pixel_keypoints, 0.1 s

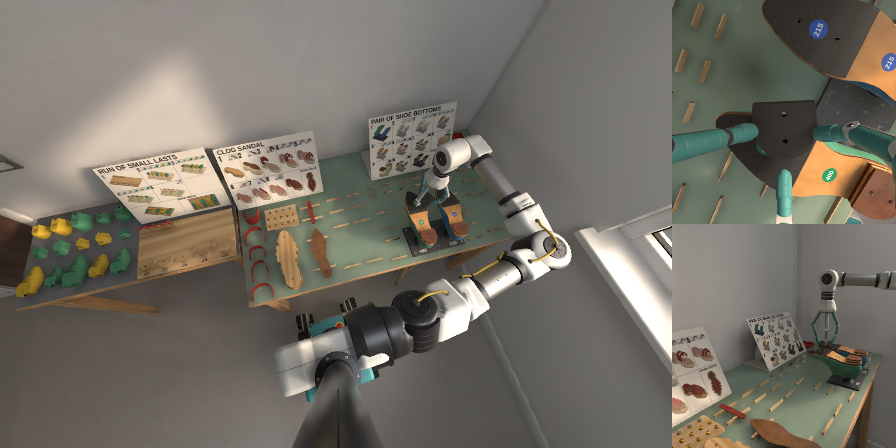R 364 -102 1038, 4 38 92, 16 91 -38, 53, tips 0 -35 199, 30 21 199, -24 14 198. Base. Camera 1880, -1 -40 -91

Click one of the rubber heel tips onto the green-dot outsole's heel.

R601459476585472474594488482t500505499i494493498m500500500 B500500500
